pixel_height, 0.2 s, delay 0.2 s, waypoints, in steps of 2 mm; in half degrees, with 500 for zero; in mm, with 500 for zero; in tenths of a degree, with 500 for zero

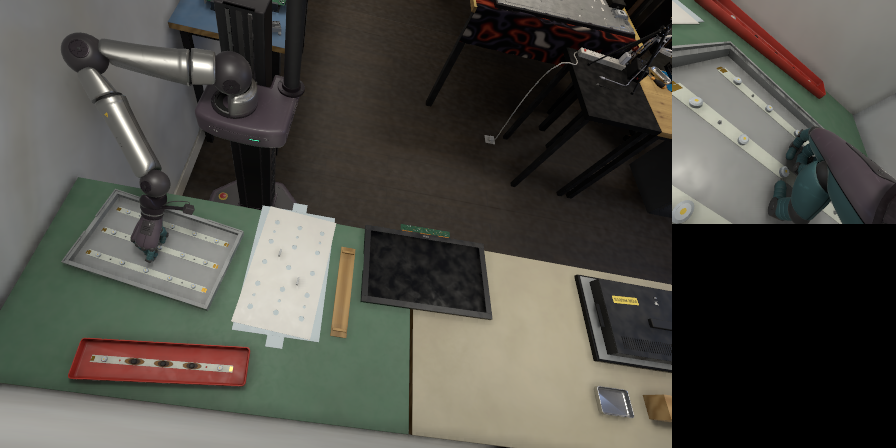R -385 1072 429, -4 100 2, -23 1 -97, 19, tips 17 24 107, 17 71 107, 6 44 73, -9 40 64, -21 39 58. Base. Camera 1922, 15 87 46, 99 -16 0

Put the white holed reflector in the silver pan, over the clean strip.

R157245436500500500497t500501500i500497501m500500501r500500502l500500500 B500500500
